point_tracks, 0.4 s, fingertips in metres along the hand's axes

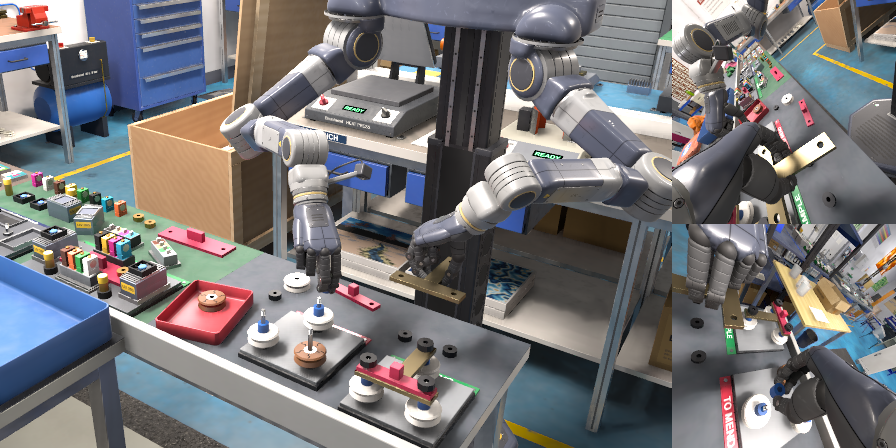R -20 102 1231, -4 91 42, 24 42 -88, 9, tips 14 34 124, 25 60 126, 6 55 124, -10 42 57, -21 42 51. L 172 89 1217, -3 90 43, 84 26 -48, 22, tips 15 -28 124, 23 -65 125, 7 -65 124, -10 -43 56, -22 -42 51. Base. Camera 746, 3 -90 -43
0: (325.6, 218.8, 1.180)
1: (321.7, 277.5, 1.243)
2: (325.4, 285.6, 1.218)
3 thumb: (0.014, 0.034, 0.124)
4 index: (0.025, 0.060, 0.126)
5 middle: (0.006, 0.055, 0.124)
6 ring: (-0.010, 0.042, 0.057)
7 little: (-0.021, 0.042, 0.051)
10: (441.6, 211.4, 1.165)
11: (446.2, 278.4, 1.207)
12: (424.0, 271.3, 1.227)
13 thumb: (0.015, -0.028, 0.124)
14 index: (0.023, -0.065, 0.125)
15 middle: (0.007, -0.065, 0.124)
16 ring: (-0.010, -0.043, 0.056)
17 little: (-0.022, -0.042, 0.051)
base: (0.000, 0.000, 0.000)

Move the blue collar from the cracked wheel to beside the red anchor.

0: (336.2, 212.8, 1.260)
1: (332.7, 269.1, 1.321)
2: (335.5, 274.3, 1.303)
3 thumb: (0.017, 0.045, 0.121)
4 index: (0.022, 0.050, 0.123)
5 middle: (0.006, 0.053, 0.123)
6 ring: (-0.011, 0.042, 0.056)
10: (441.6, 211.2, 1.165)
11: (442.3, 277.0, 1.210)
12: (428.0, 272.4, 1.223)
13 thumb: (0.017, -0.052, 0.117)
14 index: (0.023, -0.055, 0.122)
15 middle: (0.006, -0.053, 0.119)
16 ring: (-0.011, -0.042, 0.056)
